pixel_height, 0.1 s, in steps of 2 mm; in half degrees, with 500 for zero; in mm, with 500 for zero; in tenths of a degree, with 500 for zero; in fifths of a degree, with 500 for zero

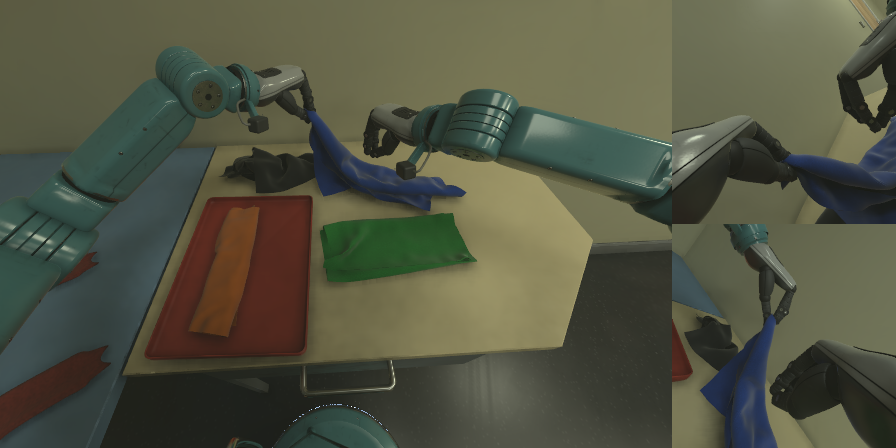R 74 298 426, -21 91 36, -45 -42 79, 0, tips 14 43 123, 22 51 125, 4 49 125. L -58 256 487, 35 86 37, -51 50 -70, 0, tips 14 -44 125, 23 -50 126, 5 -50 127. Base. Head 0 52. Camera 1238, 0 78 62, 100 0 0

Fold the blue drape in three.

R370151469499502499500t500502499i499498499m500500499 L307115490501502500500t504471487i496518491m500513493 E500500
